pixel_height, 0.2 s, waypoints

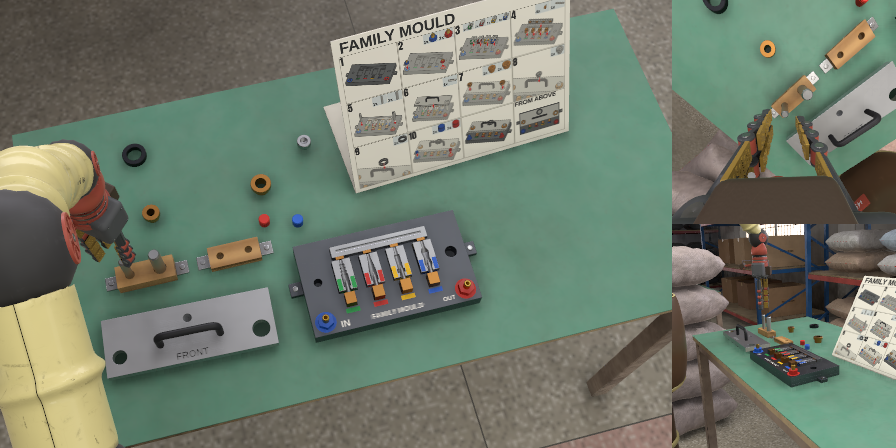R -347 1300 530, 0 100 0, 90 0 -44, 36. Base. Camera 1433, 1 91 41, 100 -1 0

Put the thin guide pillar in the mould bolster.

R116253122 B500500500
